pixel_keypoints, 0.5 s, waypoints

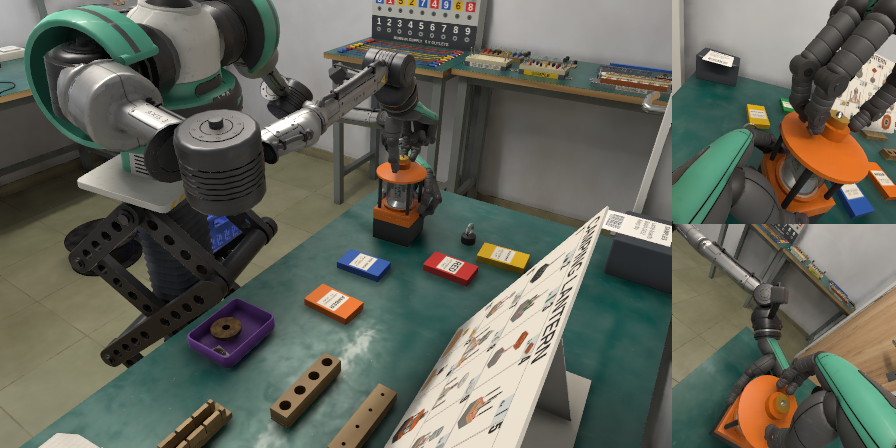R 123 -120 969, 2 85 52, 52 -45 73, 44, tips 15 17 124, 24 76 125, 6 76 125, -10 41 65, -22 40 58. L 131 -39 1035, -42 85 -33, -86 -25 44, 71, tips 15 -5 125, 24 -90 126, 6 -91 125, -10 -43 56, -22 -42 51. Base. Camera 561, -1 -86 -52

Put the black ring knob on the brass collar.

R596282474585390477596374472t501506500i500496499m500496499r500500501l501500501 L586397500547462497582476503t500476498i499512501m500512498r500501500l501501501 B500500500
